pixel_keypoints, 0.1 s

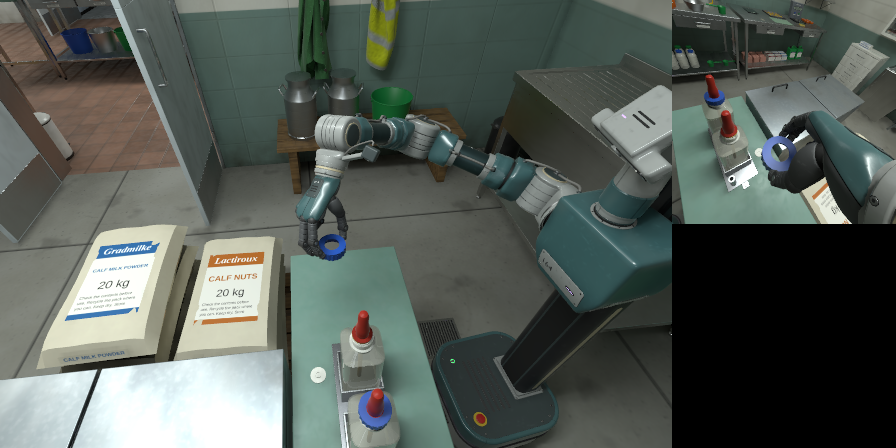R -11 40 700, 26 83 48, -72 50 -47, 50, tips 15 15 124, 24 80 125, 7 79 125, -10 42 56, -22 41 51. Camera 890, -2 -70 -71

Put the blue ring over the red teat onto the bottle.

R481466410510531422492558422t501518497i499490499m500491498r500500501l500500500
